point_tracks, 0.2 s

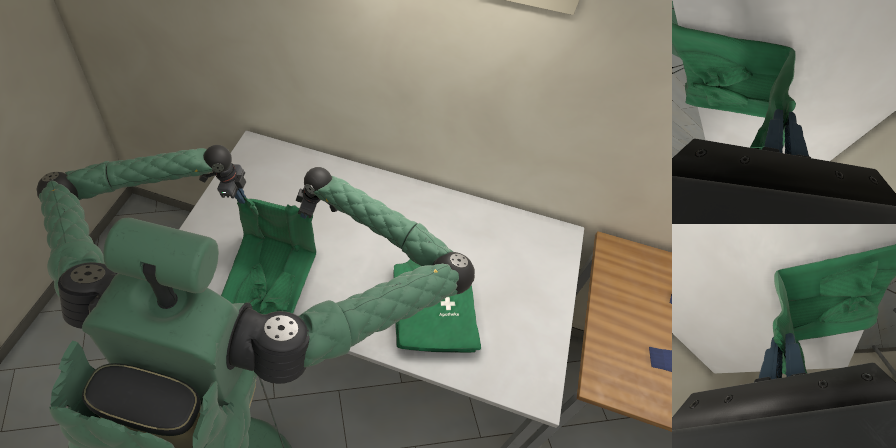R -107 -37 1921, -25 46 85, -26 82 -51, 7. L -326 -88 1953, 24 58 78, 26 -81 52, 5. Base. Camera 2609, 2 -60 -80
0: (311.1, 194.5, 1.818)
1: (304.8, 209.0, 1.928)
2: (302.6, 215.3, 1.914)
10: (227.5, 175.4, 1.859)
11: (242.2, 194.7, 1.959)
12: (239.7, 200.5, 1.946)
base: (0.000, 0.000, 0.000)

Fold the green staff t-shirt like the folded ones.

0: (308.1, 202.8, 1.802)
1: (302.1, 216.4, 1.912)
2: (299.8, 223.0, 1.898)
10: (223.8, 183.3, 1.842)
11: (238.8, 202.6, 1.942)
12: (236.7, 207.3, 1.932)
